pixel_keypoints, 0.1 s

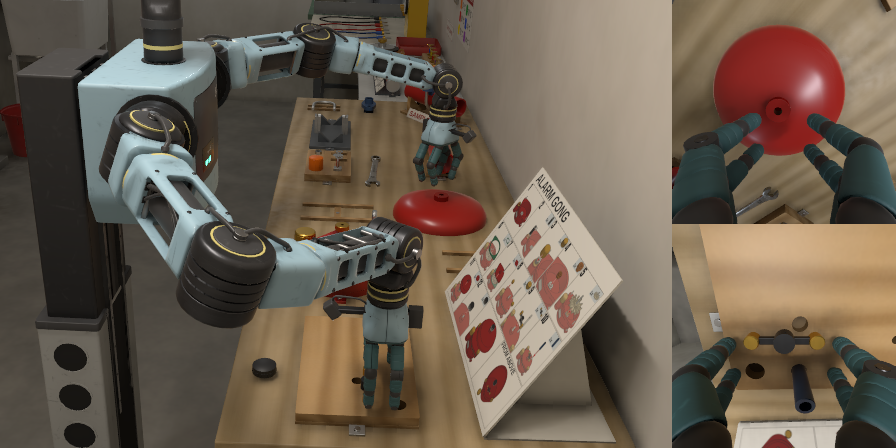R 68 230 1169, -5 91 41, 3 -41 91, 96, tips 19 -56 131, 19 56 131, -19 56 131, -19 -56 131. L 233 -114 1792, -4 91 42, -72 27 -65, 45, tips 19 30 131, 19 -30 131, -19 -30 131, -19 30 131. Base. Camera 733, 4 -91 -41

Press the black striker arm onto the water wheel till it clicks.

R549630502544769500543698504t500500500i500500500m500500500r500501500 L604351500t500500500i500500500m500500500r500500500 B500500500
